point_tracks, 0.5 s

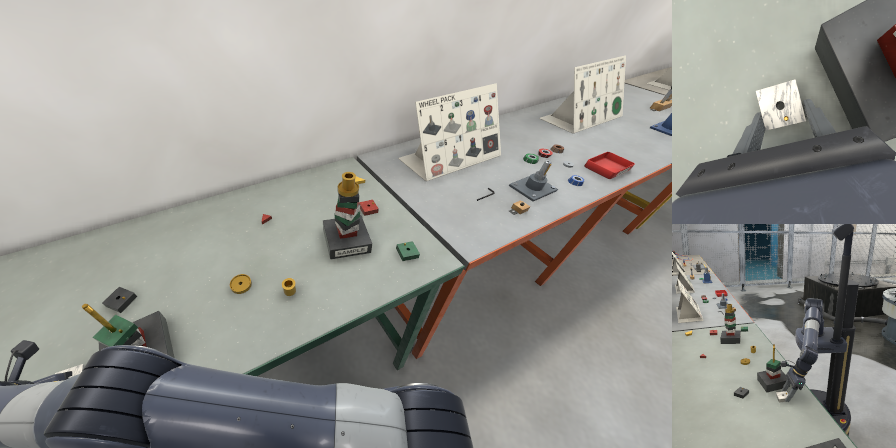R -575 349 623, -17 33 93, 93 -27 27, 57. Base. Camera 705, 0 -71 -70
0: (17.9, 399.7, 0.512)
1: (43.5, 394.5, 0.613)
2: (85.8, 379.4, 0.634)
base: (0.000, 0.000, 0.000)

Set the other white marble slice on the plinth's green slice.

0: (9.9, 396.2, 0.501)
1: (41.1, 390.4, 0.604)
2: (76.8, 377.5, 0.621)
